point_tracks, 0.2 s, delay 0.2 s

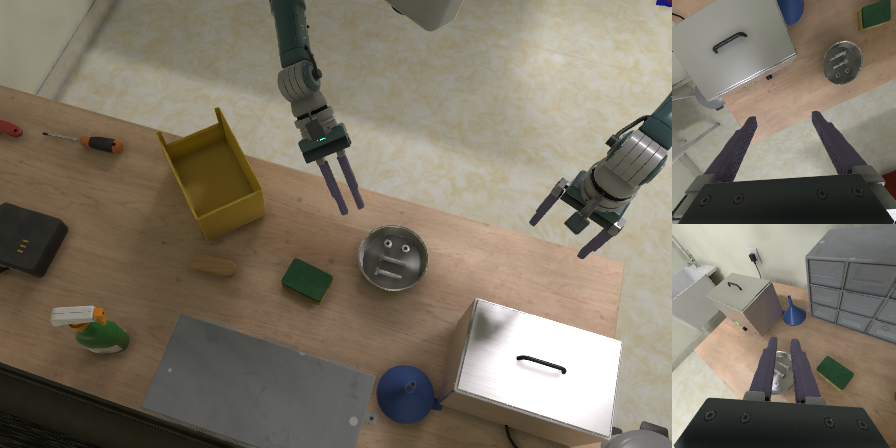R 26 -34 1067, 38 89 24, -92 35 19, 19. L 366 18 989, -10 45 89, -79 -58 21, 80. Camera 1250, 1 -40 -92
0: (323.5, 140.7, 1.039)
1: (360.3, 199.9, 1.063)
2: (339.9, 207.6, 1.071)
10: (594.8, 198.0, 0.882)
11: (533.2, 216.1, 0.999)
12: (586.1, 252.1, 0.978)

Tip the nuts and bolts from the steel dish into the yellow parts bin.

0: (323.7, 152.4, 1.075)
1: (359.2, 209.4, 1.100)
2: (339.5, 216.8, 1.107)
10: (584.3, 209.4, 0.918)
11: (526.0, 225.6, 1.035)
12: (576.9, 260.6, 1.014)
